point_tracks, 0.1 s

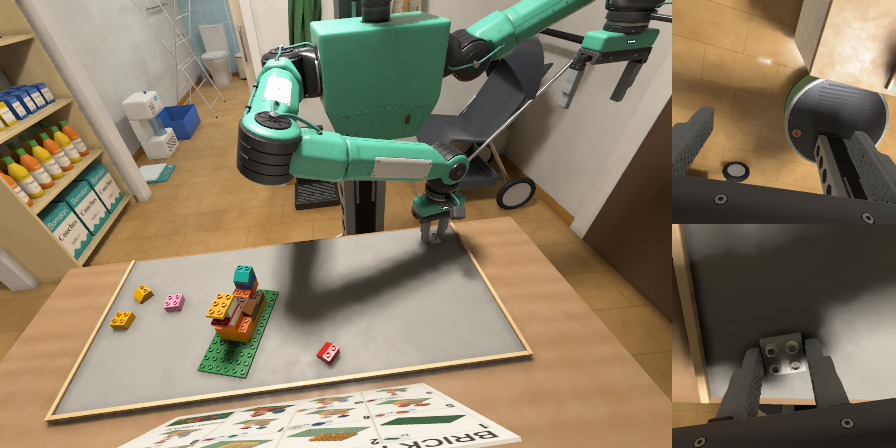R 247 30 786, 7 76 65, -95 25 -18, 35. L 531 -261 638, 6 76 65, -98 16 -9, 110. Base. Camera 567, -7 -76 -65
0: (438.4, 196.3, 0.708)
1: (441.1, 231.9, 0.791)
2: (422.0, 237.3, 0.781)
10: (622.3, 29.7, 0.560)
11: (562.3, 101.0, 0.632)
12: (619.2, 93.4, 0.643)
base: (0.000, 0.000, 0.000)

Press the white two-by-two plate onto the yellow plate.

0: (438.5, 196.3, 0.708)
1: (440.6, 232.0, 0.790)
2: (422.6, 237.1, 0.781)
10: (622.4, 29.8, 0.560)
11: (562.4, 101.2, 0.632)
12: (619.3, 93.5, 0.643)
